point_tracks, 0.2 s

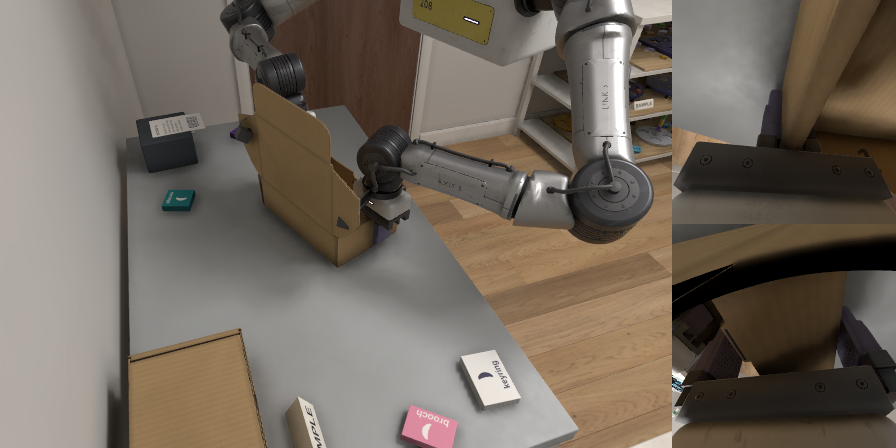R -66 -119 965, 19 87 45, -62 -25 74, 94. L 78 15 906, -1 75 66, -65 -51 56, 9. Base. Camera 633, 1 -75 -66
0: (287.4, 103.8, 0.911)
1: (318.6, 167.9, 0.923)
2: (286.0, 158.7, 1.007)
10: (381.6, 179.0, 0.827)
11: (371.6, 227.1, 0.914)
12: (382.4, 235.0, 0.898)
base: (0.000, 0.000, 0.000)

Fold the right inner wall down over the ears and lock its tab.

0: (278.5, 99.1, 0.929)
1: (315.2, 156.4, 0.915)
2: (286.3, 159.9, 1.009)
10: (381.4, 179.4, 0.828)
11: (372.3, 228.0, 0.914)
12: (381.5, 234.7, 0.900)
